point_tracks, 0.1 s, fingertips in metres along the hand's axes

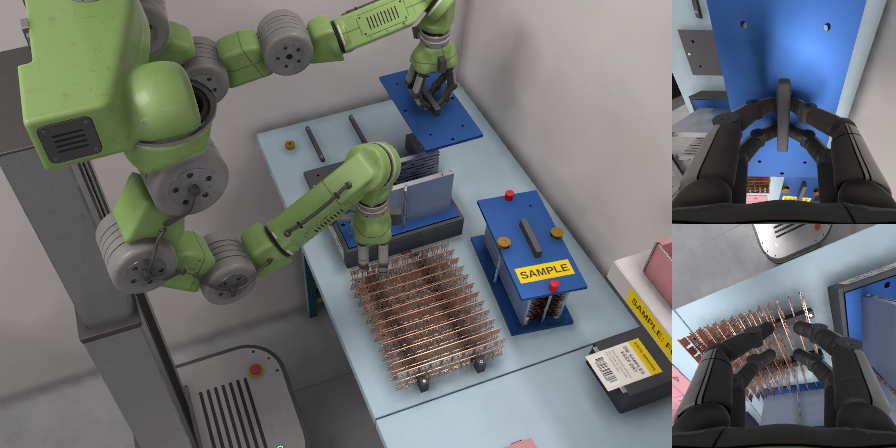R 70 67 1423, 3 66 75, -2 -75 66, 21, tips 18 -18 147, 18 18 146, -18 18 146, -18 -18 147. L 204 -272 1585, 3 65 76, 94 -27 19, 7, tips 19 11 145, 18 -12 146, -18 -12 146, -18 11 146. Base. Camera 1278, -3 -65 -76
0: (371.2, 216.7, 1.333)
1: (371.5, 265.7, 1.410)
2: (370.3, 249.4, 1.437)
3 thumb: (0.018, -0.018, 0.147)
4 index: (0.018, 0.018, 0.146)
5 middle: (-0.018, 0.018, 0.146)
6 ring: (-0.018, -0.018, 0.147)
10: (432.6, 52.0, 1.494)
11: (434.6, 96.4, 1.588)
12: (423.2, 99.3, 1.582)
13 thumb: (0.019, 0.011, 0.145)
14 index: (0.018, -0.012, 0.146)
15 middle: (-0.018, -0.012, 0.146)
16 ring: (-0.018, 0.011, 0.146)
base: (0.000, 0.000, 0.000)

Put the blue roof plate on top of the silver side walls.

0: (372.9, 216.8, 1.334)
1: (373.0, 265.9, 1.411)
2: (371.8, 249.4, 1.438)
3 thumb: (0.018, -0.019, 0.146)
4 index: (0.018, 0.019, 0.147)
5 middle: (-0.018, 0.019, 0.147)
6 ring: (-0.018, -0.019, 0.147)
10: (434.1, 51.5, 1.494)
11: (434.4, 96.3, 1.587)
12: (425.9, 98.5, 1.583)
13 thumb: (0.019, -0.018, 0.127)
14 index: (0.018, 0.031, 0.115)
15 middle: (-0.018, 0.030, 0.115)
16 ring: (-0.018, -0.033, 0.114)
base: (-0.050, 0.000, -0.001)
